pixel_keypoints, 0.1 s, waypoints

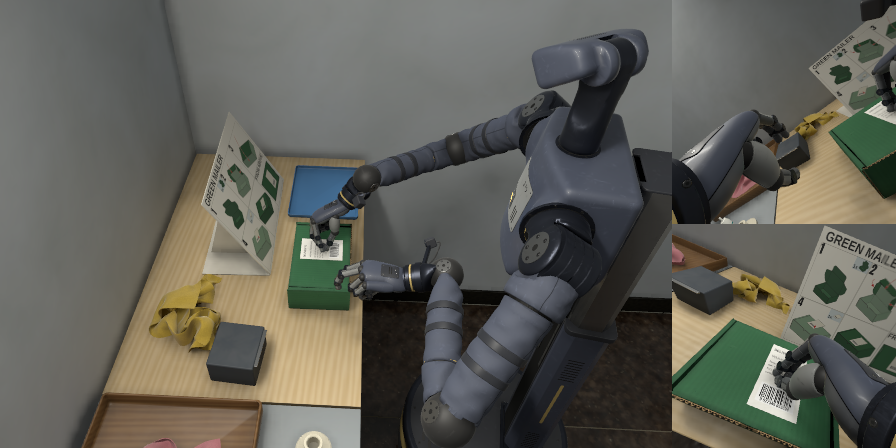R -32 61 1456, -4 91 41, -100 -5 2, 0, tips 16 41 124, 24 50 125, 6 47 122, -10 43 56, -22 42 51. L 37 149 1228, -59 53 61, 80 49 34, 50, tips 15 -14 124, 23 -79 125, 6 -79 125, -10 -40 66, -22 -39 60. Base. Camera 1949, 1 -72 -69

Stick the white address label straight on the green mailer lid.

R504474505507535504500535504t500502499i500498499m500501502r500498505l501498504 L548559496528608497502586495t500500500i500500500m500500500r500500500l500500500 B500500501
